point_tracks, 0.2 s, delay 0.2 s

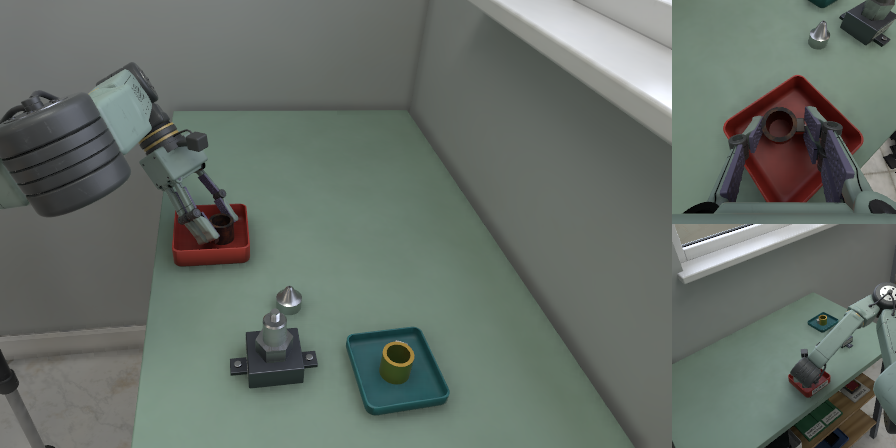R -199 -2 880, 51 83 23, -47 49 -73, 51. Camera 573, 8 -80 -59
0: (173.6, 159.7, 0.852)
1: (228.5, 211.5, 0.906)
2: (201.6, 232.4, 0.854)

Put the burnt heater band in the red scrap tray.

0: (174.0, 159.9, 0.852)
1: (230.6, 210.2, 0.911)
2: (199.4, 234.5, 0.851)
